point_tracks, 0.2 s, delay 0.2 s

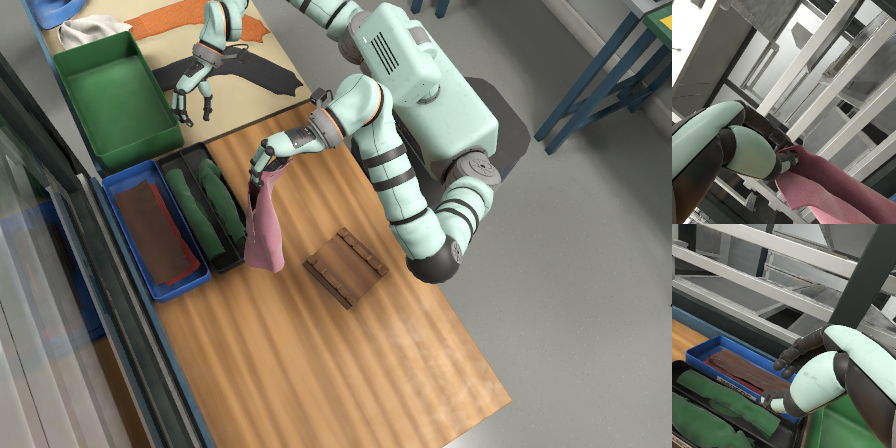R -292 -222 1083, 4 82 57, -79 37 -49, 25, tips 13 21 105, 18 58 105, 4 58 105. L -122 -75 824, -55 65 52, 62 -9 78, 0, tips 12 -38 103, 16 -46 105, 3 -42 104. Base. Camera 1938, 8 -40 -91
0: (185.0, 60.3, 1.015)
1: (206.2, 114.6, 1.094)
2: (186.5, 120.3, 1.072)
3: (0.013, 0.021, 0.105)
4: (0.018, 0.058, 0.105)
5: (0.004, 0.058, 0.105)
10: (297.5, 119.7, 0.762)
11: (263.4, 176.1, 0.832)
12: (254.2, 176.4, 0.816)
13: (0.012, -0.038, 0.103)
14: (0.016, -0.046, 0.105)
15: (0.003, -0.042, 0.104)
base: (0.000, 0.000, 0.000)

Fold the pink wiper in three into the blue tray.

0: (185.0, 60.3, 1.015)
1: (206.2, 114.6, 1.094)
2: (186.4, 120.4, 1.072)
10: (301.3, 105.2, 0.756)
11: (266.4, 162.7, 0.827)
12: (257.1, 162.6, 0.811)
13: (0.016, -0.052, 0.095)
14: (0.017, -0.034, 0.100)
15: (0.004, -0.038, 0.102)
